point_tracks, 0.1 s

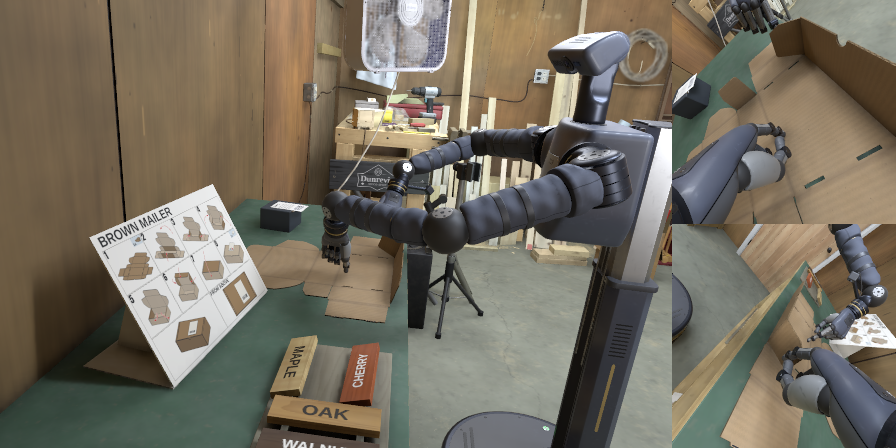R 157 31 1634, -32 90 30, -17 26 -95, 0, tips 33 78 94, 29 109 122, 5 40 64, -10 38 59, -22 37 55. L 9 136 1362, -9 99 14, -9 13 -99, 0, tips 32 -78 95, 29 -110 122, 5 -40 64, -10 -37 59, -22 -37 55. Base. Camera 579, 6 -95 -31
0: (396.9, 198.8, 1.598)
1: (383.9, 231.8, 1.644)
2: (383.4, 233.5, 1.625)
3: (0.033, 0.078, 0.094)
4: (0.029, 0.109, 0.122)
5: (0.005, 0.040, 0.064)
6: (-0.010, 0.038, 0.059)
7: (-0.022, 0.037, 0.055)
10: (342.3, 229.6, 1.345)
11: (338.0, 274.2, 1.352)
12: (338.7, 272.5, 1.372)
13: (0.032, -0.078, 0.095)
14: (0.029, -0.110, 0.122)
15: (0.005, -0.040, 0.064)
16: (-0.010, -0.037, 0.059)
17: (-0.022, -0.037, 0.055)
base: (0.000, 0.000, 0.000)

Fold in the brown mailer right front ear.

0: (389.5, 199.1, 1.580)
1: (379.2, 232.9, 1.628)
2: (378.6, 234.8, 1.609)
4: (0.028, 0.109, 0.122)
10: (342.6, 237.4, 1.353)
11: (338.2, 282.3, 1.350)
12: (338.9, 281.1, 1.370)
14: (0.029, -0.092, 0.126)
16: (-0.010, -0.037, 0.058)
